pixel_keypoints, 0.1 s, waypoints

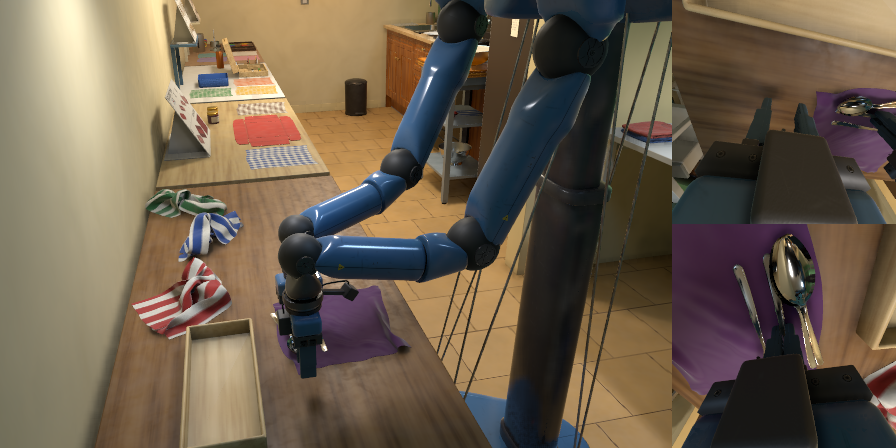R -77 221 1237, 1 91 42, -97 12 -23, 7. L -54 255 1027, 2 91 42, -20 -41 89, 35. Base. Camera 1540, -2 -91 -42

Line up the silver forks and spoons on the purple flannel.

R468566497474637496465639498 L467623500467692500472720500 B501500500
